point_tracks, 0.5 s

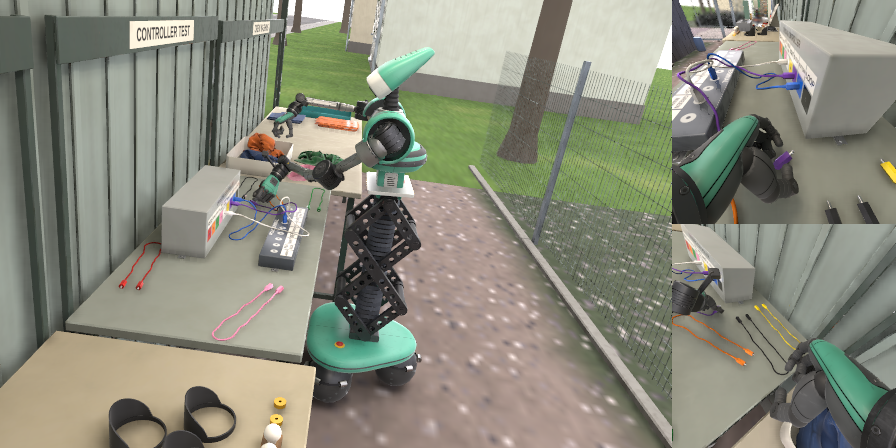R -263 -422 2659, 1 99 12, -88 6 -47, 16, tips 17 25 107, 17 68 108, 6 44 75, -10 41 66, -21 39 60. L -362 -107 2330, -72 67 19, -11 -38 92, 17, tips 17 -25 106, 17 -69 108, 6 -43 74, -10 -41 66, -21 -39 60. Base. Camera 1646, 13 -92 -36
0: (281.5, 113.3, 2.645)
1: (285.4, 138.0, 2.667)
2: (278.6, 137.9, 2.650)
3: (0.017, 0.025, 0.107)
4: (0.017, 0.068, 0.108)
5: (0.006, 0.044, 0.075)
6: (-0.010, 0.041, 0.066)
7: (-0.021, 0.039, 0.060)
10: (270.8, 179.4, 2.307)
11: (251.8, 196.9, 2.347)
12: (251.5, 199.8, 2.313)
13: (0.017, -0.025, 0.106)
14: (0.017, -0.069, 0.108)
15: (0.006, -0.043, 0.074)
16: (-0.010, -0.041, 0.066)
17: (-0.021, -0.039, 0.060)
base: (0.000, 0.000, 0.000)

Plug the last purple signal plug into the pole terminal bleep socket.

3: (0.016, 0.025, 0.106)
7: (-0.021, 0.040, 0.059)
10: (273.1, 181.6, 2.317)
11: (253.0, 198.9, 2.349)
12: (253.6, 201.9, 2.315)
13: (0.017, -0.024, 0.106)
14: (0.017, -0.070, 0.108)
